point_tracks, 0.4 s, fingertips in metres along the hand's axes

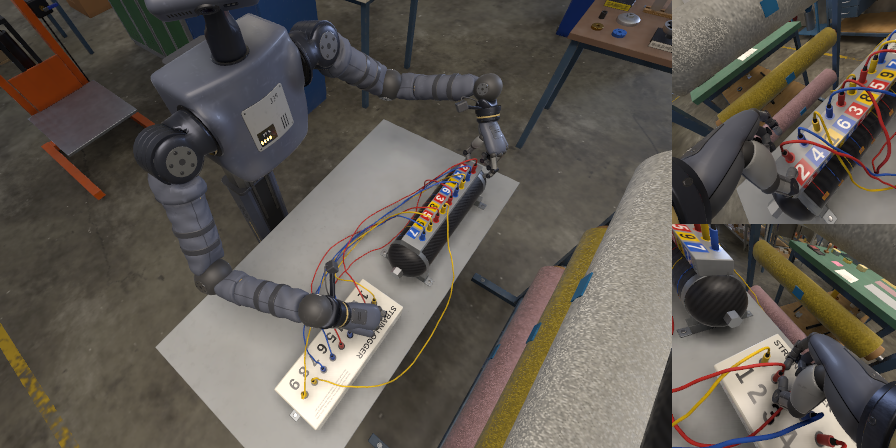R 82 237 891, 11 29 95, 98 10 -15, 4, tips 18 32 105, 19 58 107, 6 45 62, -10 43 56, -22 42 51. L 416 -166 999, -16 62 77, -48 -73 49, 37, tips 16 -12 115, 15 -84 116, 6 -44 73, -10 -41 62, -21 -39 58. Base. Camera 978, -8 -52 -85
0: (364.7, 310.4, 0.777)
1: (361.4, 311.5, 0.893)
2: (370.6, 312.7, 0.889)
3 thumb: (0.018, 0.032, 0.105)
4 index: (0.019, 0.058, 0.107)
5 middle: (0.006, 0.045, 0.062)
6 ring: (-0.010, 0.043, 0.056)
7 little: (-0.022, 0.042, 0.051)
10: (496.0, 134.1, 0.906)
11: (468.2, 161.1, 1.013)
12: (481.4, 173.5, 0.985)
13 thumb: (0.016, -0.012, 0.115)
14 index: (0.015, -0.084, 0.116)
15 middle: (0.006, -0.044, 0.073)
16 ring: (-0.010, -0.041, 0.062)
17 little: (-0.021, -0.039, 0.058)
base: (0.000, 0.000, 0.000)

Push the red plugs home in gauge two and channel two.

0: (363.9, 311.9, 0.752)
1: (354.4, 312.0, 0.870)
2: (376.5, 315.1, 0.862)
3 thumb: (0.014, 0.011, 0.114)
4 index: (0.015, 0.084, 0.117)
5 middle: (0.006, 0.044, 0.072)
6 ring: (-0.010, 0.041, 0.062)
7 little: (-0.021, 0.039, 0.056)
10: (501.1, 126.3, 0.890)
11: (472.1, 154.3, 0.997)
12: (486.3, 167.3, 0.968)
13 thumb: (0.015, -0.009, 0.115)
14 index: (0.015, -0.085, 0.116)
15 middle: (0.006, -0.044, 0.075)
16 ring: (-0.010, -0.041, 0.065)
17 little: (-0.022, -0.039, 0.059)
